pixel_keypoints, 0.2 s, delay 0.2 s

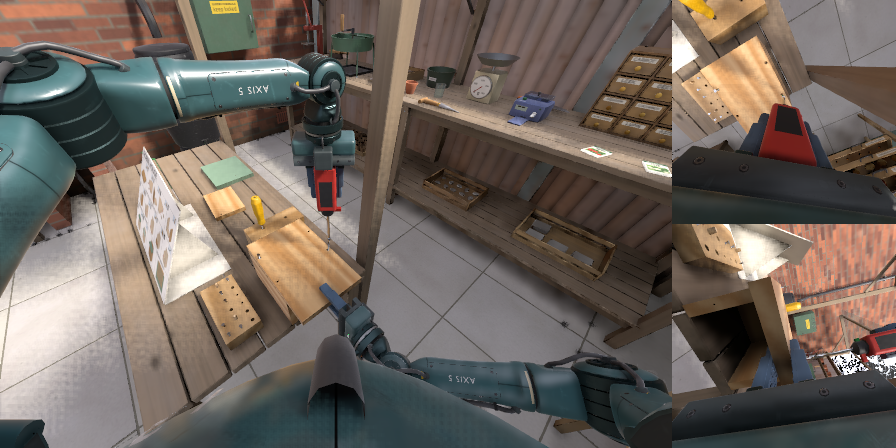R -24 159 562, -63 -54 56, 0 -72 -69, 18. L -20 -70 513, 2 71 70, 100 -1 -1, 42. Base. Head 0 44. Camera 633, 0 -72 -69

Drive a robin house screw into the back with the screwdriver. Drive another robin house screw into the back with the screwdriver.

R524661498489604489489597511 L487371510501453506477452505 B500500500
